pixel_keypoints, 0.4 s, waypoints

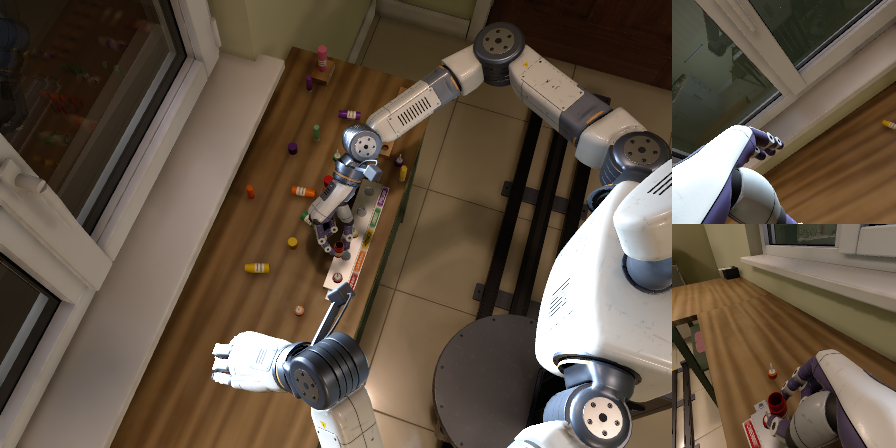R 4 47 1375, 23 86 45, -93 34 -18, 7, tips 16 31 124, 16 60 125, 7 45 62, -10 43 56, -22 42 51. L -103 205 971, -1 40 91, 94 30 -13, 96, tips 15 12 123, 21 -106 124, 4 -106 125, -13 -107 122, -28 -104 102. Base. Camera 2144, 1 -40 -92

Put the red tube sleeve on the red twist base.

R485480502505555496495559497t502519494i503483494m500500500r500500500l501498501 L421679500 B500501500
